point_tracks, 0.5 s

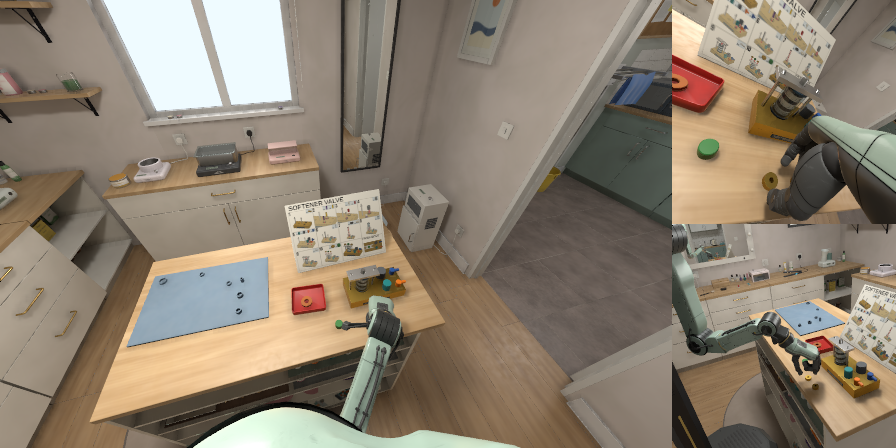R 130 344 833, 1 74 67, 23 -65 72, 24, tips 20 26 149, 20 85 150, 7 52 89, -14 48 80. Camera 860, -1 -75 -67
0: (375.8, 303.7, 0.753)
1: (371.6, 327.7, 0.817)
2: (373.0, 315.7, 0.849)
3: (0.020, 0.026, 0.149)
4: (0.020, 0.085, 0.150)
5: (0.007, 0.052, 0.089)
6: (-0.014, 0.048, 0.080)

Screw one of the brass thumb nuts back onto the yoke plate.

0: (374.4, 307.4, 0.770)
1: (370.4, 330.6, 0.834)
2: (371.9, 318.7, 0.866)
3: (0.019, 0.026, 0.148)
4: (0.020, 0.086, 0.150)
5: (0.007, 0.052, 0.090)
